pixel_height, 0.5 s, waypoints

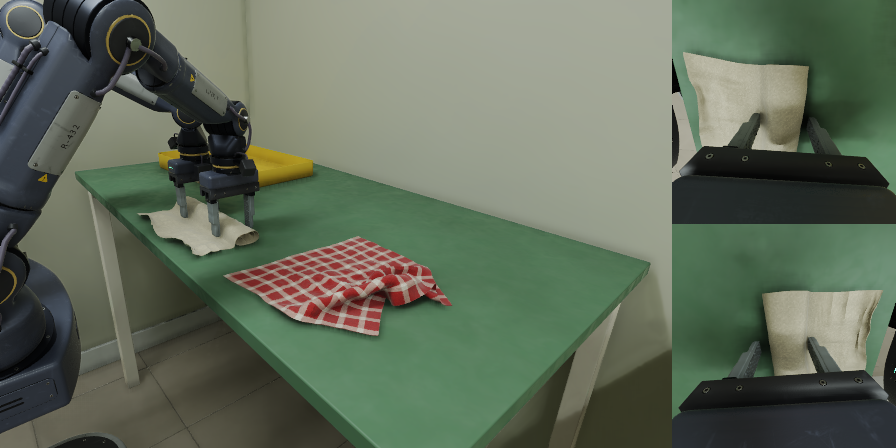R -210 323 811, 0 100 0, -74 0 -68, 68. L -313 324 920, 0 100 0, 73 0 68, 68. Base. Camera 340, 1 36 93, 100 -3 0

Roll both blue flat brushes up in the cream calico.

R232226017500500500460 L199208016500500500460 B500500500
